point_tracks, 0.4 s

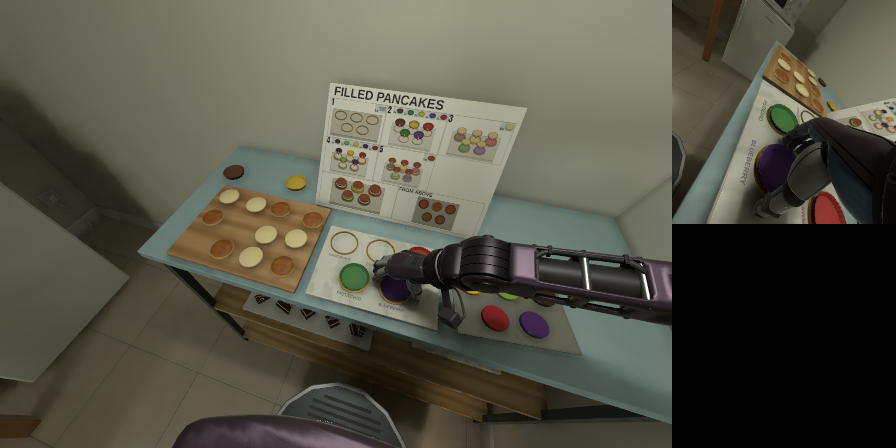R 122 132 511, 0 63 77, -81 -46 37, 75, tips 12 -4 104, 18 83 105, 3 83 105, -11 83 103, -23 83 89. Base. Camera 508, 0 -63 -77
0: (407.8, 256.2, 0.418)
1: (415.8, 300.4, 0.493)
2: (374.3, 274.9, 0.528)
3: (0.012, -0.004, 0.104)
4: (0.018, 0.083, 0.105)
5: (0.003, 0.083, 0.105)
6: (-0.011, 0.083, 0.103)
7: (-0.023, 0.083, 0.089)
base: (0.000, 0.000, 0.000)

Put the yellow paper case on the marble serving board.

0: (410.7, 249.1, 0.405)
1: (418.5, 295.6, 0.481)
2: (375.8, 269.8, 0.516)
3: (0.012, -0.005, 0.104)
5: (0.003, 0.084, 0.105)
6: (-0.010, 0.083, 0.103)
7: (-0.023, 0.083, 0.088)
